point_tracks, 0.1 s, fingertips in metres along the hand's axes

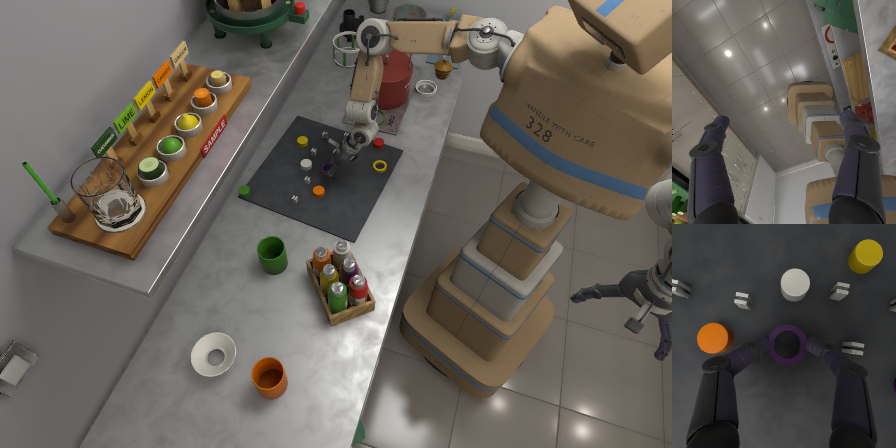R -25 -186 1607, -47 37 80, 28 -79 54, 39, tips 0 -24 146, 0 32 146. L 479 171 811, 1 56 83, -72 -56 40, 126, tips 0 75 146, 0 -74 147. Base. Camera 1260, -1 -56 -83
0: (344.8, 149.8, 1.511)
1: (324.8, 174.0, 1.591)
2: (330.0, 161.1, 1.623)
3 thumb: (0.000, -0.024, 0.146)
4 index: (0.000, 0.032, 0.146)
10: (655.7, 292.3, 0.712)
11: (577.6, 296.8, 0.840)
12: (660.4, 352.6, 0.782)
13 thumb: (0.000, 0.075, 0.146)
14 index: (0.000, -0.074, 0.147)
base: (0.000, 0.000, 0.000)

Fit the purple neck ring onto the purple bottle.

0: (345.9, 147.9, 1.489)
1: (326.3, 171.6, 1.571)
2: (329.5, 161.6, 1.595)
3 thumb: (0.000, 0.000, 0.136)
4 index: (0.000, -0.004, 0.133)
10: (656.1, 292.2, 0.712)
11: (577.9, 296.6, 0.840)
12: (660.6, 352.5, 0.782)
